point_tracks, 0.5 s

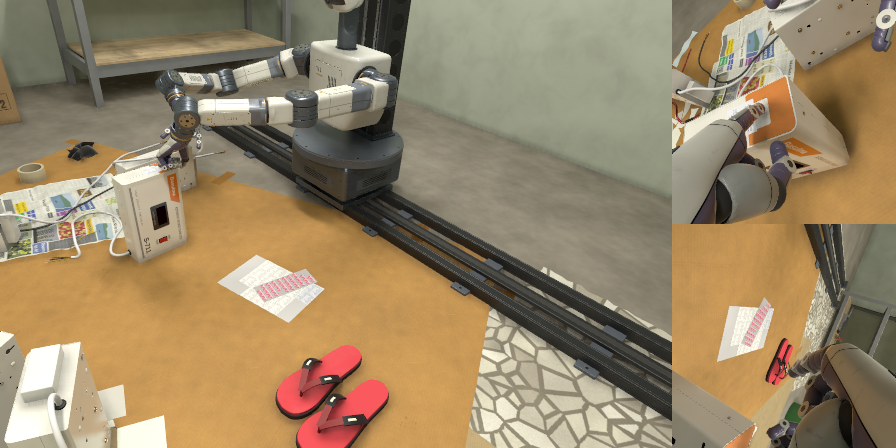R -512 -276 1489, -20 90 -40, 95 27 13, 72, tips 15 -12 123, 15 105 124, 6 44 74, -10 40 66, -22 39 59. L -471 -151 1383, 13 88 47, 90 9 -43, 0, tips 33 -78 95, 27 -144 97, 5 -40 64, -10 -38 59, -22 -38 55. Base. Camera 962, 7 -83 -55
0: (192.4, 111.0, 1.537)
1: (166.8, 135.7, 1.483)
2: (194.4, 143.9, 1.495)
3: (0.015, -0.012, 0.123)
4: (0.015, 0.105, 0.124)
5: (0.006, 0.044, 0.074)
6: (-0.010, 0.040, 0.066)
7: (-0.022, 0.039, 0.059)
10: (170.3, 136.3, 1.327)
11: (184.5, 174.1, 1.379)
12: (179.6, 173.8, 1.388)
13: (0.033, -0.078, 0.095)
14: (0.027, -0.144, 0.097)
15: (0.005, -0.040, 0.064)
16: (-0.010, -0.038, 0.059)
17: (-0.022, -0.038, 0.055)
base: (0.000, 0.000, 0.000)

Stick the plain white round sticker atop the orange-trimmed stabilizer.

0: (189.9, 92.8, 1.548)
1: (164.6, 116.8, 1.495)
2: (192.0, 124.9, 1.507)
3: (0.015, -0.013, 0.123)
7: (-0.021, 0.039, 0.059)
10: (170.4, 137.7, 1.330)
11: (184.7, 175.3, 1.381)
12: (179.8, 175.0, 1.390)
13: (0.033, -0.078, 0.094)
14: (0.027, -0.143, 0.096)
15: (0.005, -0.039, 0.065)
